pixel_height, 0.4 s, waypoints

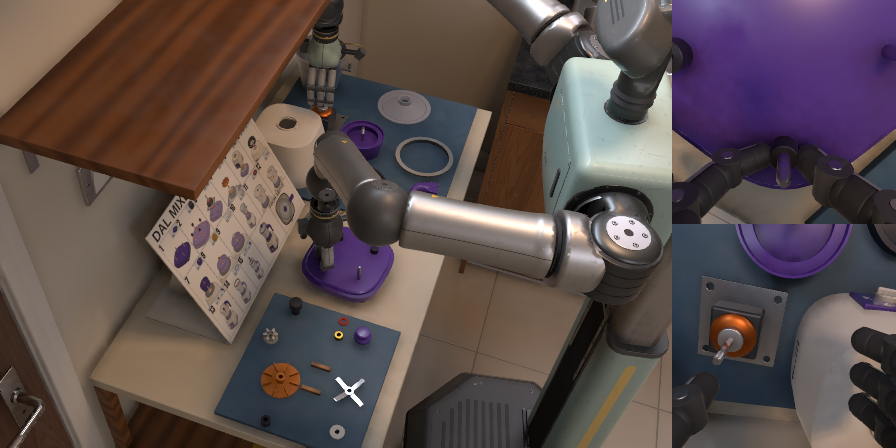R 23 1120 1465, 1 100 1, -13 1 -99, 81, tips 0 -50 145, 23 49 146, 0 49 146, -23 49 146. L 28 1233 1023, 0 100 1, 25 1 -97, 13, tips 0 16 144, 23 -77 145, 0 -14 146, -23 -78 145. Base. Camera 1291, 3 74 67, 100 -5 0

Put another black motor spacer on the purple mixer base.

R323087171500500501501t500500500i500500499m500500499r500500499 L321259056500500501487t500497499i500500500m500506498r500500500 B500500500
